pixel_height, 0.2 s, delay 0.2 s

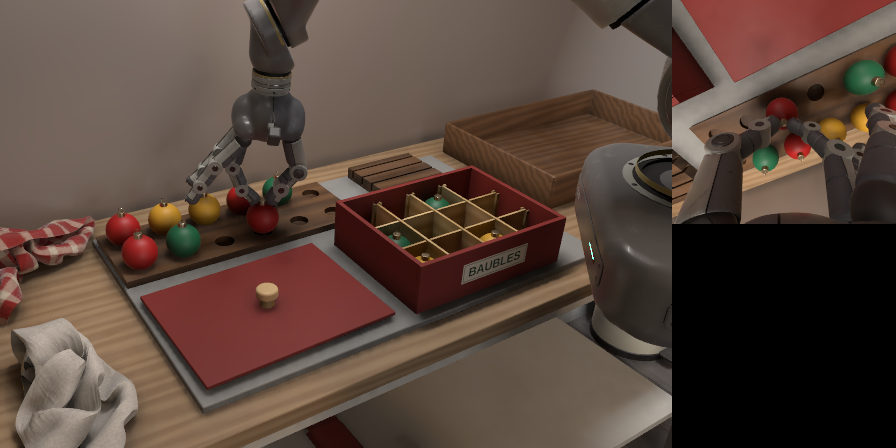R -101 532 1038, -9 100 -1, -99 -9 -11, 8, tips 0 -17 176, 30 110 168, 0 14 178, -30 112 167. Base. Camera 628, 2 49 87, 100 -3 0

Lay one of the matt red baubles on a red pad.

R268175126500500500492t500503499i500500500m500497499r500504496 B500500500
